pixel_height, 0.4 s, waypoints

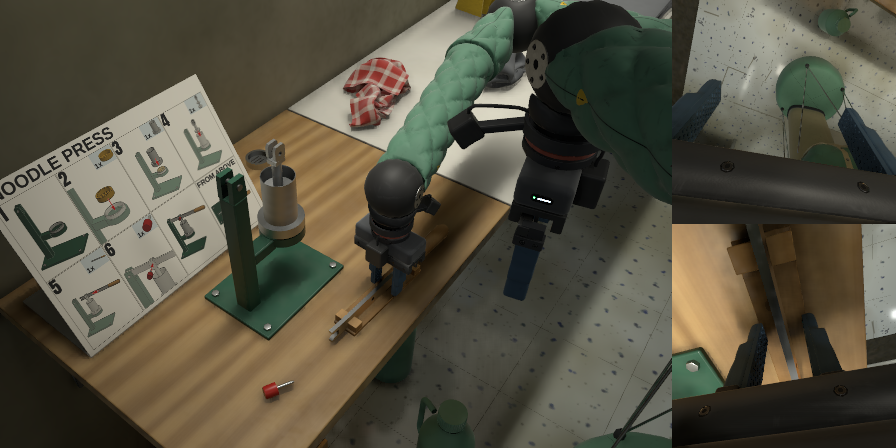R 84 798 716, 0 100 0, 76 0 -65, 34. L 196 445 446, 0 100 0, 42 0 91, 110. Base. Camera 821, 0 68 73, 100 0 0

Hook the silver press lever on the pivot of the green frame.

R385280022500500500468 L529245377 B500500500
